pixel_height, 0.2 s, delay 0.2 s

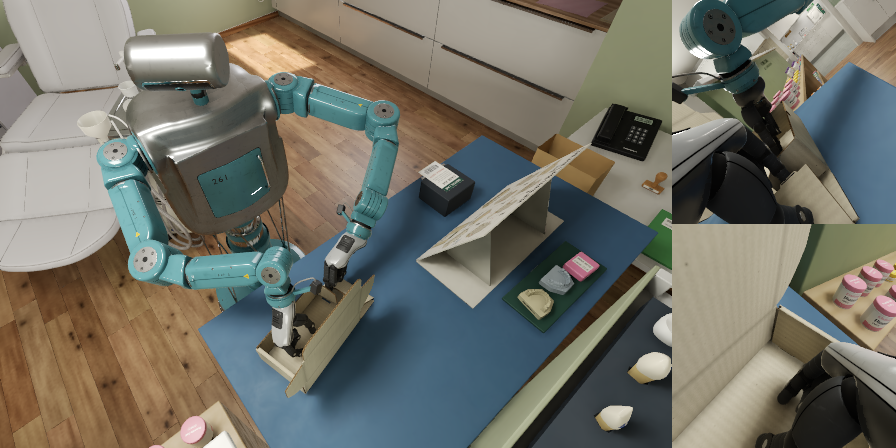R -122 873 359, 43 90 9, -47 30 -83, 21, tips 15 22 124, 15 73 125, 6 43 75. L -52 856 504, -14 94 -31, 54 33 77, 18, tips 16 -23 125, 15 -68 126, 7 -44 74. Base. Camera 898, -5 77 63, 100 6 0

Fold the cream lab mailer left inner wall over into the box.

R306341009503500500504t500500500i498508501m500500500 L322296031500500502482t499487497i501510498m500500497 B500500499
